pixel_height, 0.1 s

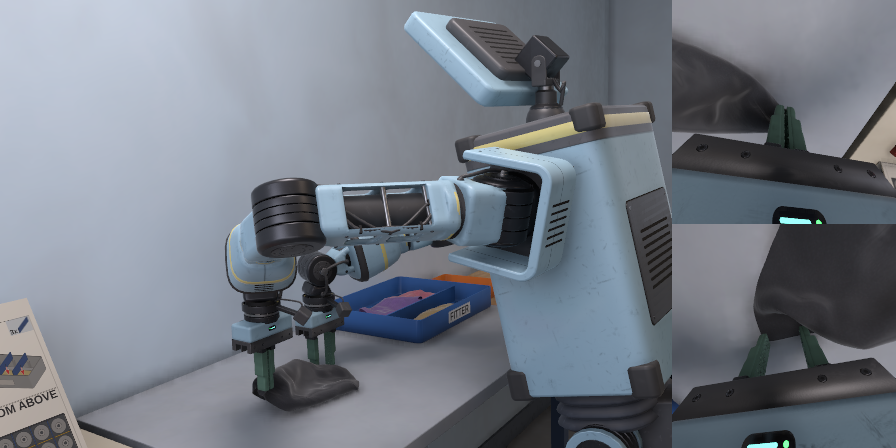R -54 511 1495, 1 100 0, -61 0 -79, 42. L -150 462 1255, -1 100 1, -61 0 -79, 2. Base. Camera 534, -1 14 99, 100 5 0

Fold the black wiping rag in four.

R322366014500500500500 L265382073500500500498 B500500500
